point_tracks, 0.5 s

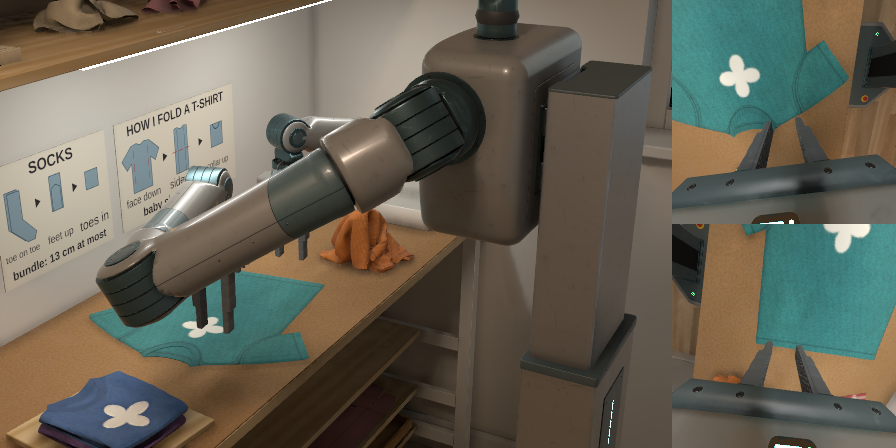R -94 58 2029, 1 93 38, -93 -13 33, 42. L -217 178 1736, 0 93 37, 93 13 -34, 42. Base. Camera 892, -1 -93 -37
0: (288.9, 197.1, 1.984)
1: (303.9, 252.5, 2.019)
2: (276.9, 248.4, 2.040)
10: (210.9, 260.7, 1.691)
11: (229.8, 324.4, 1.725)
12: (199.2, 318.7, 1.746)
base: (0.000, 0.000, 0.000)

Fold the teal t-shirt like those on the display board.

0: (289.9, 220.0, 2.006)
1: (304.7, 274.4, 2.041)
2: (277.9, 270.1, 2.062)
10: (214.1, 285.1, 1.718)
11: (232.6, 347.3, 1.752)
12: (202.4, 341.5, 1.773)
